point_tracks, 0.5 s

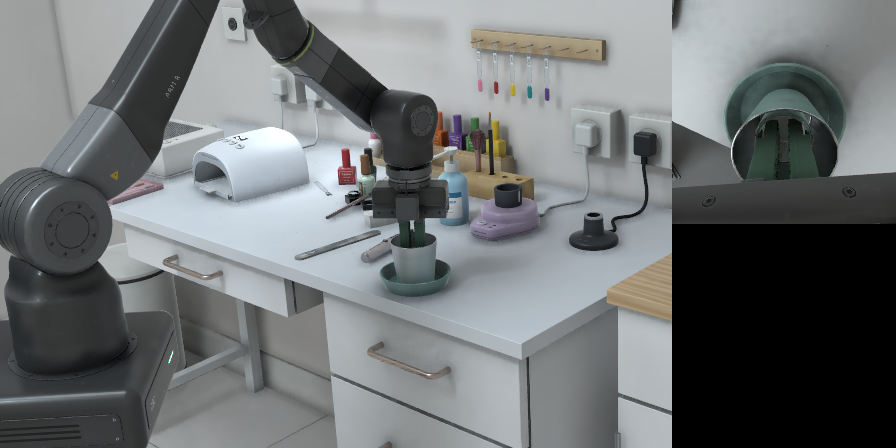R 120 53 1727, 8 94 33, 98 0 -21, 8. Camera 678, -8 -94 -33
0: (408.8, 183.2, 1.688)
1: (404.2, 257.2, 1.730)
2: (421.9, 257.3, 1.724)

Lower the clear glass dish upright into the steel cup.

0: (409.5, 192.7, 1.692)
1: (406.6, 266.4, 1.734)
2: (421.0, 266.5, 1.729)
